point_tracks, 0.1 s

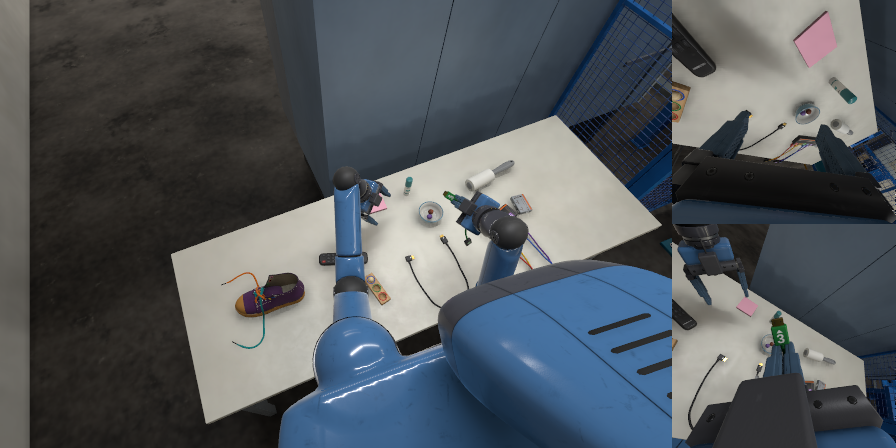R 337 -62 1042, -21 -36 91, 51 -83 -22, 6. L 144 -53 1252, 51 33 79, 42 -90 10, 94. Base. Camera 1250, -4 -49 -87
0: (481.9, 215.7, 0.933)
1: (454.7, 204.6, 1.045)
2: (460.2, 196.5, 1.039)
10: (361.9, 192.8, 1.156)
11: (385.5, 191.6, 1.257)
12: (371.3, 222.5, 1.246)
base: (0.000, 0.000, 0.000)

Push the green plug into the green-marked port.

0: (481.4, 216.1, 0.932)
1: (454.9, 204.0, 1.043)
2: (459.1, 197.8, 1.038)
10: (361.4, 193.1, 1.155)
11: (385.1, 191.8, 1.256)
12: (371.0, 222.7, 1.245)
base: (0.004, -0.005, -0.016)
